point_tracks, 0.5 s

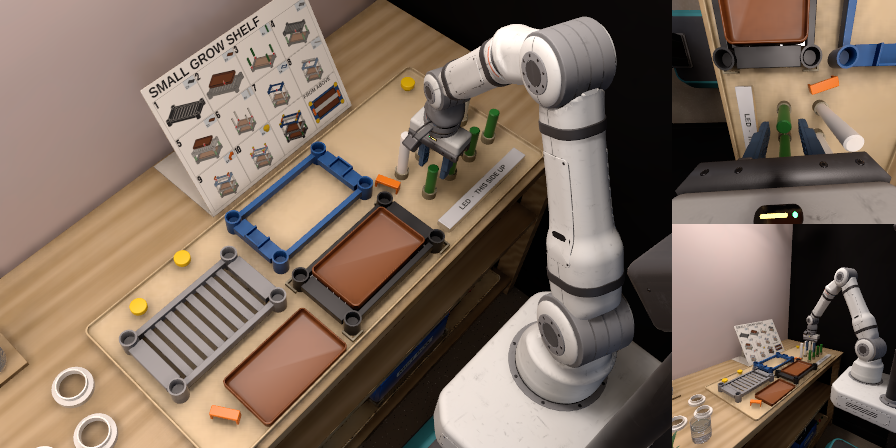R 195 -116 1500, 0 55 83, -77 -53 35, 40. Base. Camera 1286, 0 -55 -83
0: (440.2, 124.8, 1.400)
1: (445.6, 172.5, 1.489)
2: (420.8, 157.2, 1.511)
base: (0.000, 0.000, 0.000)

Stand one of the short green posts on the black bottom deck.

0: (438.8, 132.2, 1.418)
1: (444.2, 178.8, 1.507)
2: (419.7, 163.7, 1.528)
